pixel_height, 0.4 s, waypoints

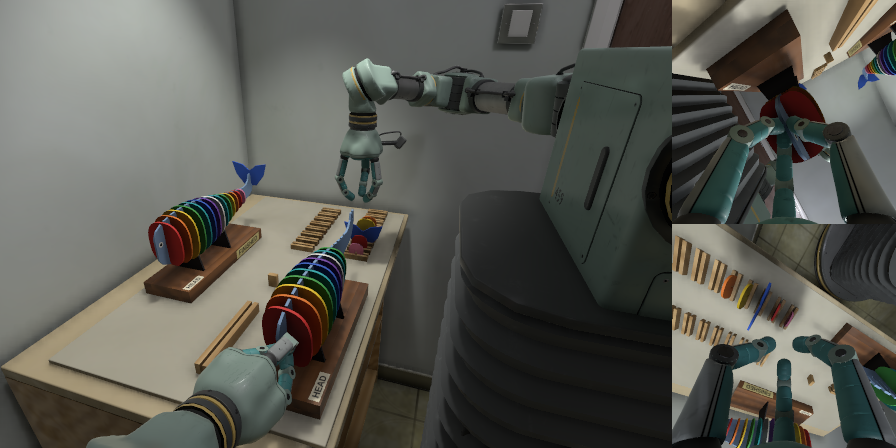R 59 299 783, 0 100 0, -29 0 -96, 23, tips 0 -20 147, 17 10 146, -17 10 146. L -64 357 351, 28 36 89, -95 1 30, 0, tips 0 12 145, 5 -3 145, -5 -2 145. Base. Camera 472, 1 43 90, 100 -1 0

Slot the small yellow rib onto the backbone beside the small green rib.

R364208103501500500499t500499500i500500500m499500500 L282353115501499501525t500478486i473516475m527515475 B500500500
